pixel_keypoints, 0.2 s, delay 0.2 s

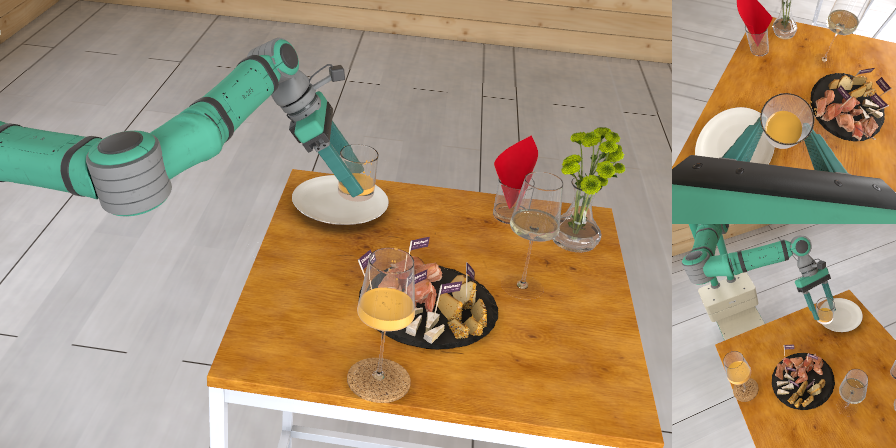R 37 -87 1680, 54 72 44, -5 55 -83, 70. Camera 947, 6 -85 -53

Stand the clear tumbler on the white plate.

R474358555506410553508440558
